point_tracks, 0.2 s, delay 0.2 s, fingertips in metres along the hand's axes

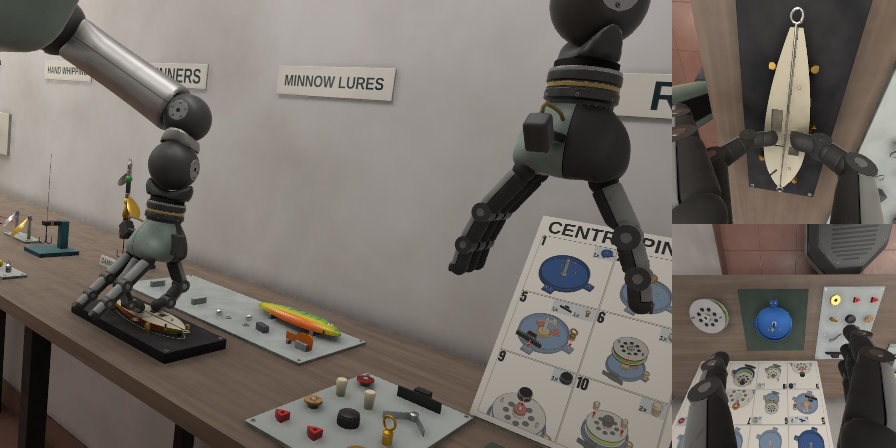R 188 43 508, -13 98 13, -82 -18 55, 126, tips 0 -75 145, 23 74 147, 0 74 147, -23 74 147. L -297 138 903, -20 98 5, 60 8 79, 12, tips 0 16 129, 23 -100 131, 0 -14 131, -23 -100 131. Base. Camera 324, 13 -98 -13
0: (572.4, 136.2, 0.493)
1: (638.4, 292.7, 0.468)
2: (469.2, 254.6, 0.548)
3 thumb: (0.000, -0.075, 0.145)
4 index: (0.023, 0.074, 0.147)
5 middle: (0.000, 0.074, 0.147)
6 ring: (-0.023, 0.074, 0.147)
10: (159.8, 235.9, 0.897)
11: (154.7, 310.2, 0.915)
12: (136.8, 311.1, 0.890)
13 thumb: (0.000, 0.016, 0.129)
14 index: (0.023, -0.100, 0.131)
15 middle: (0.000, -0.014, 0.131)
16 ring: (-0.023, -0.100, 0.131)
base: (0.000, 0.000, 0.000)

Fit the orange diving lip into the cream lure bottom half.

0: (572.0, 136.1, 0.493)
1: (638.3, 292.6, 0.468)
2: (469.1, 254.6, 0.549)
10: (161.2, 229.6, 0.895)
11: (156.1, 304.2, 0.914)
12: (138.0, 304.8, 0.888)
13 thumb: (0.000, 0.017, 0.129)
14 index: (0.023, -0.102, 0.129)
15 middle: (0.000, -0.014, 0.130)
16 ring: (-0.023, -0.102, 0.129)
